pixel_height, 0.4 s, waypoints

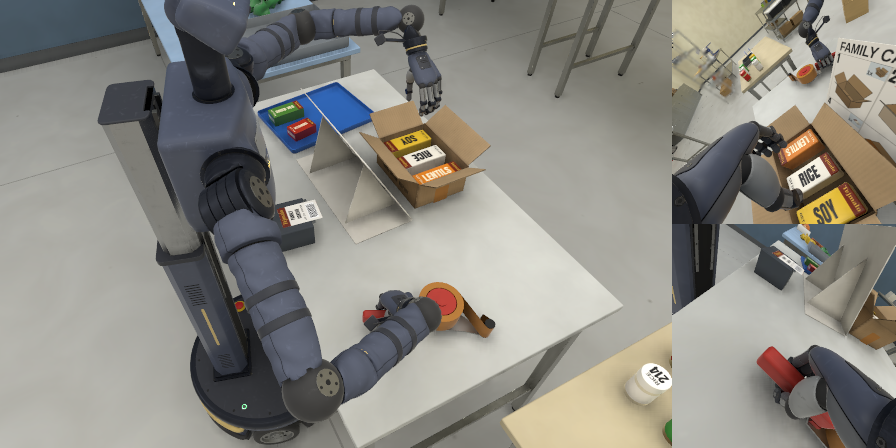R 96 1012 574, -9 100 -3, -24 1 97, 0, tips 18 41 122, 22 51 119, 5 39 110, -10 39 108, -25 52 106. L 209 760 1133, -3 100 1, -41 -2 91, 64, tips 15 -7 124, 21 -86 125, 4 -86 125, -13 -86 122, -28 -89 109. Base. Camera 1024, -2 75 67, 100 3 0

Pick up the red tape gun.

R385322013501501500516t494459502i498488493m501491490r502489489l507484490 L415103264500500500501t500501500i500499500m500499500r500500500l500500500
